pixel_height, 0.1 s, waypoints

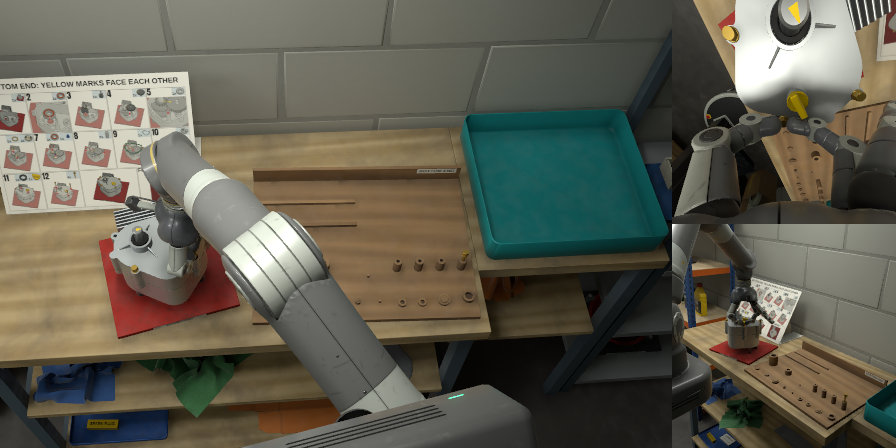R -218 1273 752, 0 100 0, 24 0 97, 5, tips 0 -15 158, 30 125 157, 0 13 161, -30 123 159. Base. Camera 1441, 4 84 54, 100 -4 0

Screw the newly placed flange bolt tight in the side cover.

R191252169500526500495t500502498i500497502m500495497r500500500 B500500500
